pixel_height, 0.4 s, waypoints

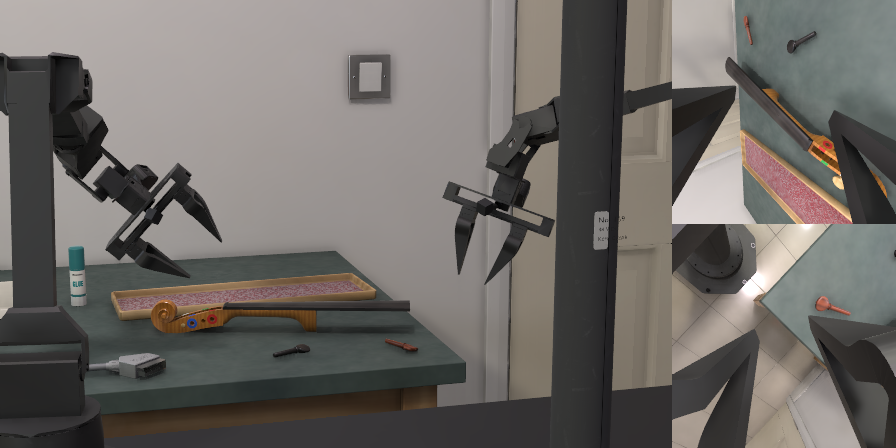R 185 340 1454, -35 93 -10, -91 -31 27, 36. L -191 319 1488, 74 67 11, -67 74 2, 66. Camera 461, 0 18 98, 100 1 0

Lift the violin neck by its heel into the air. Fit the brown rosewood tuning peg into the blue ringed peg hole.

R454297085535463491500 L237266112541556519500
